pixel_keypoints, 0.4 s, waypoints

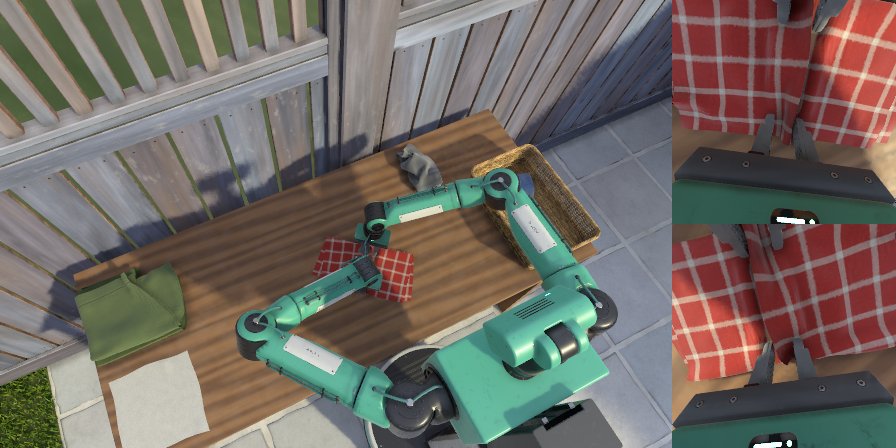R 116 93 1620, -4 56 83, -97 -23 11, 26. L 89 202 1567, 2 31 95, 97 22 -10, 26. Base. Camera 2326, 1 -43 -90

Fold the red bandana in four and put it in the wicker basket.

R536511498538540499528537498 L527577498532591498519587498 B500500500
